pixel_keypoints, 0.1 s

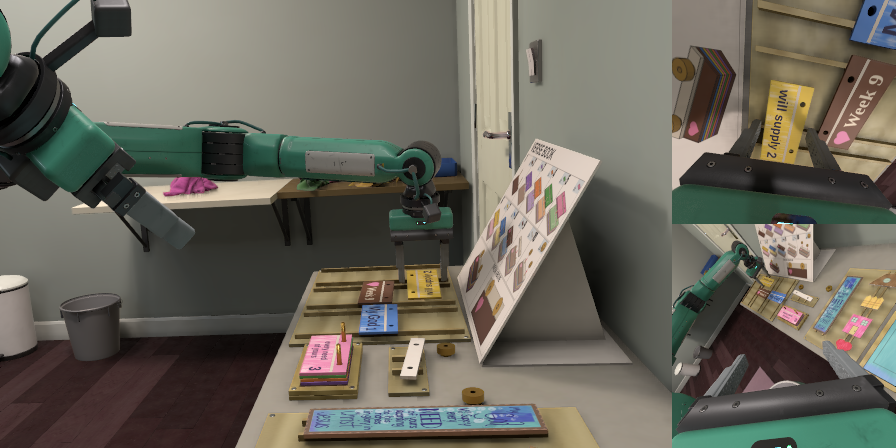R -169 -23 570, 38 44 82, 66 49 -57, 110. L 160 92 1218, 7 95 29, -99 5 10, 66. Camera 354, -6 -98 -18

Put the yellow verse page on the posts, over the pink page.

R202342500271410500344516500 L583488502562581502608579502
